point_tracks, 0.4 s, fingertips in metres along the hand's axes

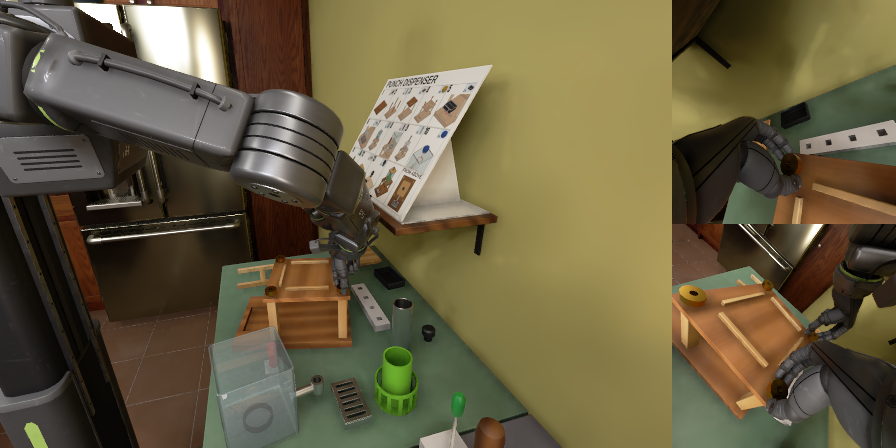R 13 138 738, 4 96 28, -17 -27 95, 26, tips 13 20 104, 20 58 105, 5 58 106, -8 34 56, -18 33 50. L 9 81 887, -4 95 30, -71 19 -68, 26, tips 12 -20 104, 20 -58 105, 5 -59 105, -8 -34 55, -18 -32 50. Base. Camera 549, -2 -93 -36
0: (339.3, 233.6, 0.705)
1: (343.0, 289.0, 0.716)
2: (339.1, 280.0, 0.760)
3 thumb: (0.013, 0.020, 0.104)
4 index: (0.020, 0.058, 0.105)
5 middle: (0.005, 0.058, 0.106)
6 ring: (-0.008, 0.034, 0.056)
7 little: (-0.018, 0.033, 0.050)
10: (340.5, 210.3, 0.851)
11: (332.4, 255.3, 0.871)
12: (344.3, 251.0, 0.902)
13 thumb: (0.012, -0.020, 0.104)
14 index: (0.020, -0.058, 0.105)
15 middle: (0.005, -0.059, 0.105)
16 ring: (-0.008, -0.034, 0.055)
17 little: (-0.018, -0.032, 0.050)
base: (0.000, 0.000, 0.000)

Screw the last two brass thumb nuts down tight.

0: (339.6, 234.1, 0.706)
1: (341.8, 287.5, 0.727)
2: (340.9, 282.5, 0.750)
3 thumb: (0.015, 0.039, 0.099)
4 index: (0.019, 0.050, 0.103)
5 middle: (0.005, 0.049, 0.102)
6 ring: (-0.008, 0.034, 0.053)
7 little: (-0.017, 0.033, 0.048)
10: (341.2, 210.9, 0.850)
11: (334.8, 254.4, 0.881)
12: (342.4, 252.7, 0.894)
13 thumb: (0.014, -0.041, 0.098)
14 index: (0.019, -0.047, 0.103)
15 middle: (0.004, -0.048, 0.102)
16 ring: (-0.008, -0.034, 0.052)
17 little: (-0.018, -0.032, 0.048)
